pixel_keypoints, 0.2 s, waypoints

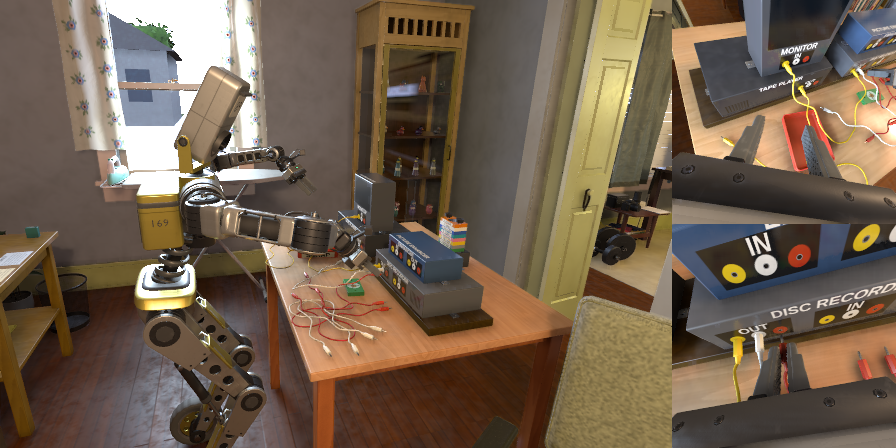R 127 152 1302, 67 61 42, 29 30 -91, 9. L -101 -135 1634, 69 72 0, -31 30 -90, 47. Base. Camera 1409, 2 -95 -31

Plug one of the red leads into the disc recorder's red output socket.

R515535503538566499540571505 B500500500
